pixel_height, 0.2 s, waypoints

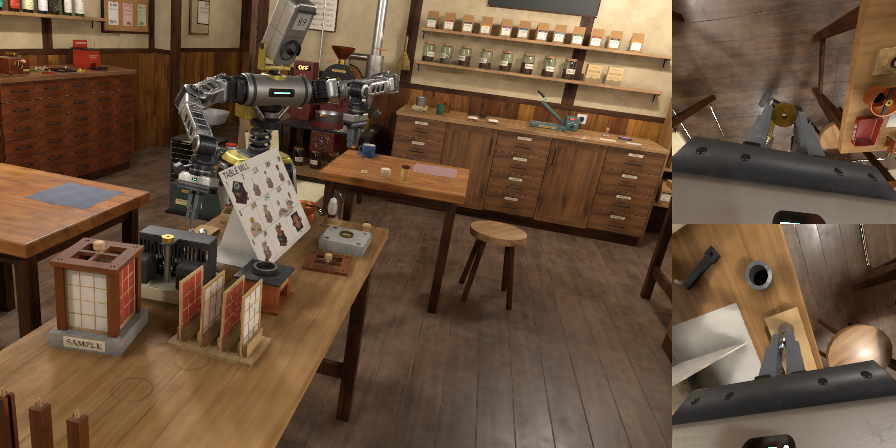R -367 568 1581, -9 97 -24, -93 0 36, 7. L 112 420 2191, 0 100 0, -56 0 -83, 32. Base. Camera 663, 4 33 94, 99 -11 0

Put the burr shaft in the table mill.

R192200138502493502493 L351143243500500500490 B500500500
